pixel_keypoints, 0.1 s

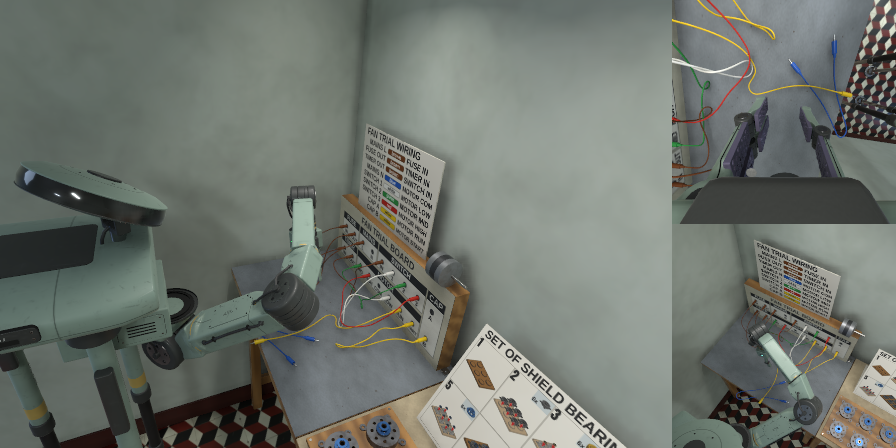R -83 157 1164, 4 94 33, -83 21 -51, 41. Base. Camera 867, 7 -89 -46

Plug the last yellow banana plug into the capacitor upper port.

R462529492472584484453586498 B500500500
